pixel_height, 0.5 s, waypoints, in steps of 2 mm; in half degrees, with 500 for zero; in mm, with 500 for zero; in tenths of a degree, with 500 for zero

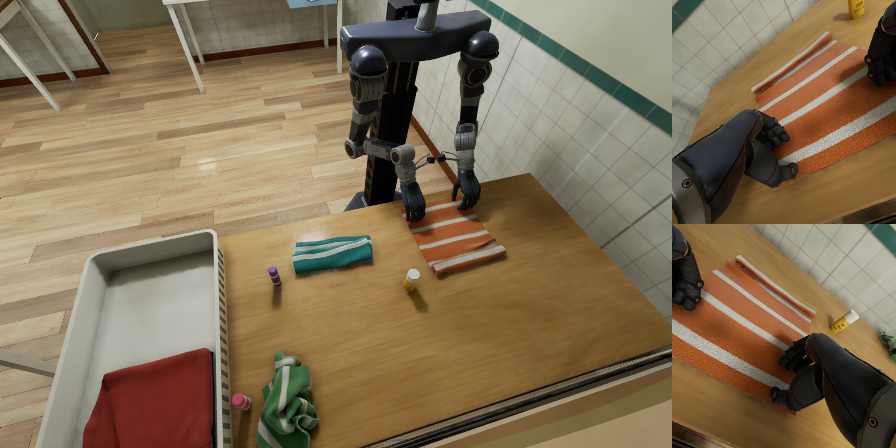R 298 913 726, 10 99 -3, 28 -6 -96, 36, tips 15 21 124, 21 72 125, 4 72 125, -12 73 122, -27 75 109. L 475 914 777, -7 99 -7, -28 5 96, 36, tips 15 -22 124, 21 -72 126, 4 -72 125, -12 -73 122, -28 -75 109. Base. Camera 1733, -1 80 59, 100 1 0

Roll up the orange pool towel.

R414213407499501500499t501500500i500501501m500500500r500500500l500500501 L456203408500500500501t500500500i500500500m500500500r500499500 B501500500
